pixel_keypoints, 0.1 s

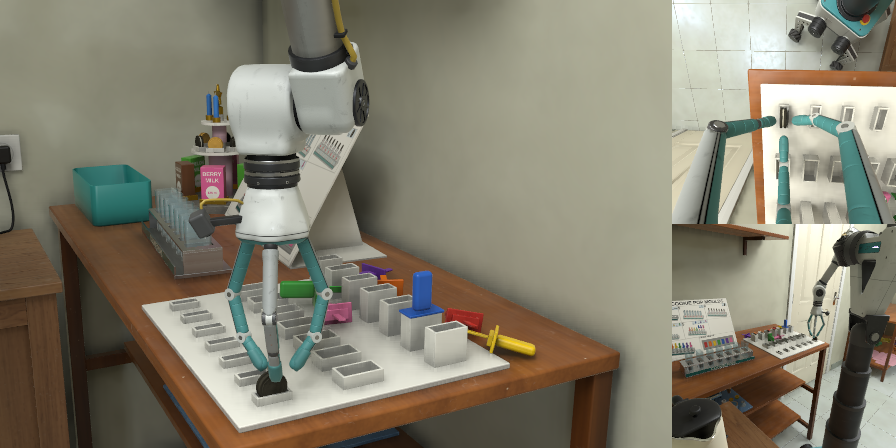R -65 156 887, 1 98 21, 3 -21 98, 29, tips 0 -21 199, 18 10 200, -18 10 200. Base. Camera 419, 0 -97 -25

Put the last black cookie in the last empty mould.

R439569503440733508443713497t500504500i495497500m505498500 B500500500
